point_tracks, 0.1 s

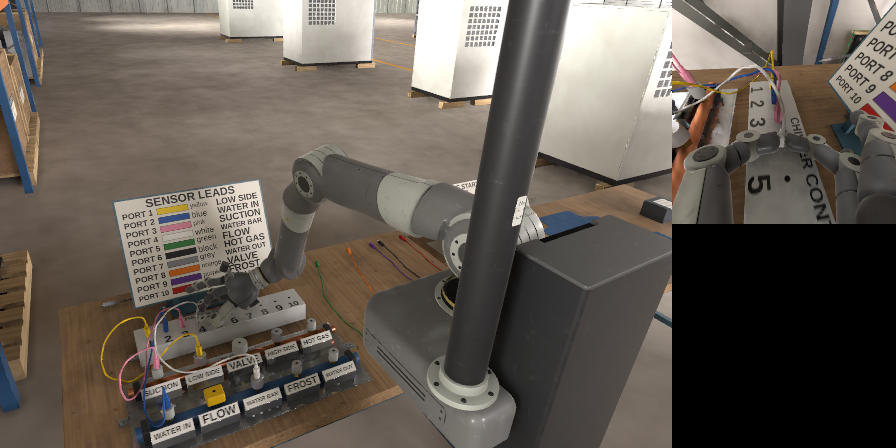R -369 246 1301, -85 53 -2, -29 -44 85, 6, tips 0 -17 159, 30 95 176, 0 12 161, -30 94 177. Base. Camera 898, 3 -89 -45
0: (236.5, 290.6, 1.303)
1: (198.9, 316.8, 1.290)
2: (198.5, 311.1, 1.312)
3: (0.000, -0.017, 0.159)
4: (0.030, 0.095, 0.176)
5: (0.000, 0.012, 0.161)
6: (-0.030, 0.094, 0.177)
base: (0.000, 0.000, 0.000)

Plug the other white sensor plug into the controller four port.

0: (237.1, 292.4, 1.305)
1: (199.7, 318.2, 1.295)
2: (199.4, 313.8, 1.312)
3: (0.000, -0.003, 0.150)
4: (0.030, 0.094, 0.176)
5: (0.000, -0.010, 0.147)
6: (-0.030, 0.093, 0.177)
